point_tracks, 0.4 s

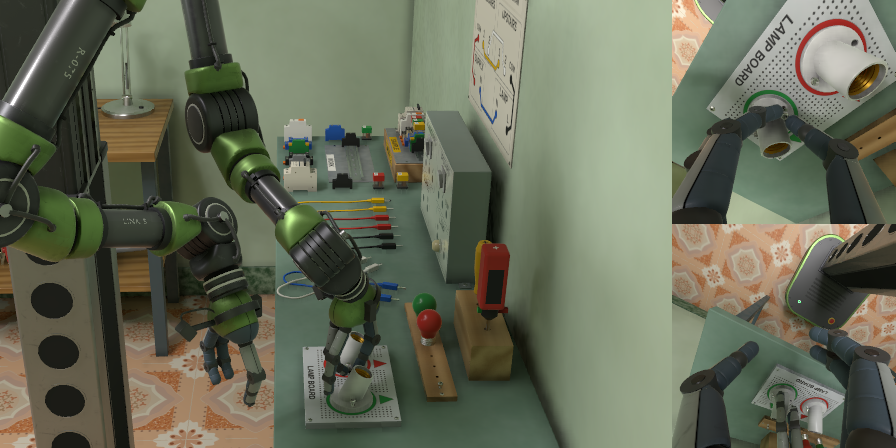R -148 234 1371, -1 91 42, -62 -34 71, 56, tips 0 -37 145, 12 36 146, -12 36 147. L 28 232 1516, -2 92 39, 73 -26 63, 30, tips 0 10 146, 12 -10 147, -12 -63 150. Base. Camera 906, 1 -91 -42
0: (231.7, 311.7, 1.320)
1: (248.6, 394.8, 1.344)
2: (220.5, 371.1, 1.398)
3: (0.000, -0.037, 0.145)
4: (0.012, 0.036, 0.146)
5: (-0.012, 0.036, 0.147)
10: (353.9, 300.5, 1.469)
11: (363.2, 360.8, 1.532)
12: (341.0, 371.6, 1.500)
13: (0.000, 0.010, 0.146)
14: (0.012, -0.010, 0.147)
15: (-0.012, -0.063, 0.150)
base: (0.000, 0.000, 0.000)

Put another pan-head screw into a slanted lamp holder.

0: (231.7, 311.7, 1.320)
1: (248.7, 395.0, 1.344)
2: (220.4, 371.1, 1.398)
10: (353.9, 304.1, 1.469)
11: (362.8, 364.4, 1.532)
12: (341.4, 374.9, 1.501)
13: (0.000, 0.010, 0.145)
14: (0.012, -0.008, 0.146)
15: (-0.012, -0.064, 0.149)
